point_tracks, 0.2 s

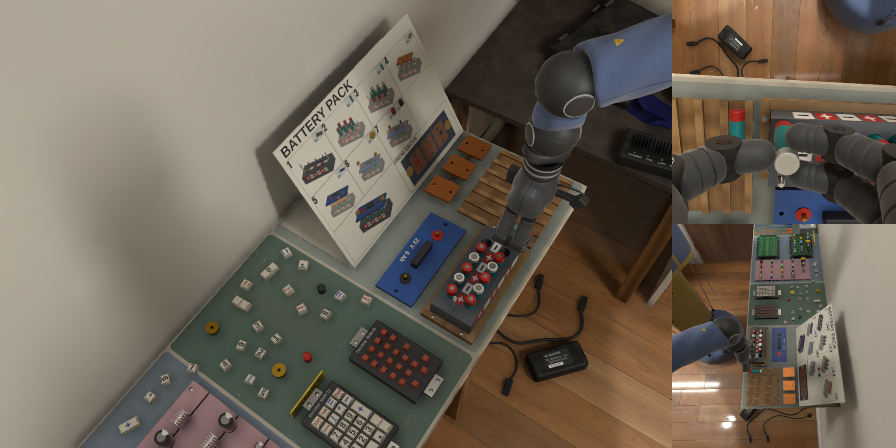R 337 16 1152, 5 58 81, -60 67 -44, 8, tips 0 -18 159, 15 10 160, -15 15 160. Base. Camera 1092, -9 -54 -83
0: (532.7, 190.6, 1.055)
1: (523.1, 226.5, 1.158)
2: (516.0, 236.7, 1.146)
3: (0.000, -0.018, 0.159)
4: (0.015, 0.010, 0.160)
5: (-0.015, 0.015, 0.160)
base: (0.000, 0.000, 0.000)

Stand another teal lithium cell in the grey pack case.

0: (532.8, 190.5, 1.055)
1: (522.2, 227.9, 1.156)
2: (517.1, 235.3, 1.148)
3: (0.000, -0.013, 0.157)
4: (0.015, 0.008, 0.158)
5: (-0.015, 0.010, 0.158)
